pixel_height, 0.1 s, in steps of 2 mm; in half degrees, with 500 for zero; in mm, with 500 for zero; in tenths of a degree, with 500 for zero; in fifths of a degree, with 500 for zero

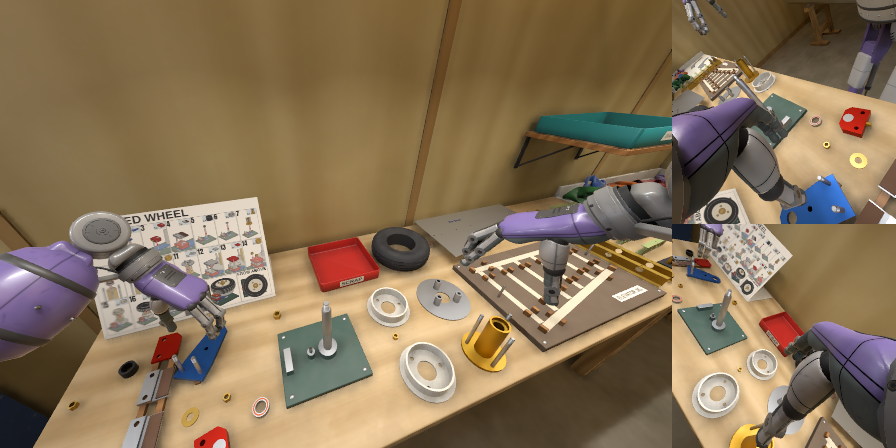R 274 268 259, 0 100 0, -69 0 72, 96, tips 15 -12 123, 21 106 124, 4 106 125, -13 107 122. L -279 408 257, -1 100 -8, -100 0 8, 73, tips 15 -3 124, 23 -90 126, 7 -90 125, -10 -40 66. Base. Head 1 33. Camera 1373, 0 54 84, 100 0 0

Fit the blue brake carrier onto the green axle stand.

R504275553t500500500i500500500m500500500r500500500 L192328482500485501501t500500500i500500500m500500500r500499499 B500500500 E501499
